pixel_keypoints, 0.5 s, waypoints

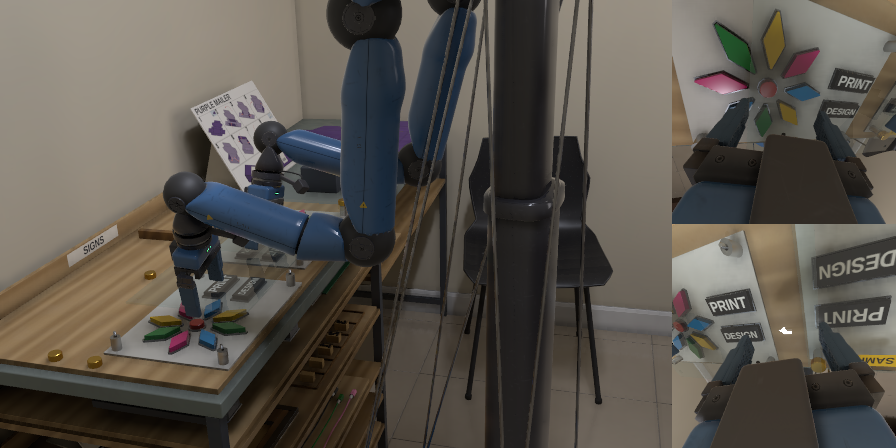R -162 36 1727, -10 98 15, 32 -11 94, 94. L -247 128 1487, 5 81 59, 28 -57 77, 94. Base. Camera 1533, -5 -94 -35

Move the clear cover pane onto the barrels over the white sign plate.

R415462451397551448421542451 L338552446363598451336662449 B500500500
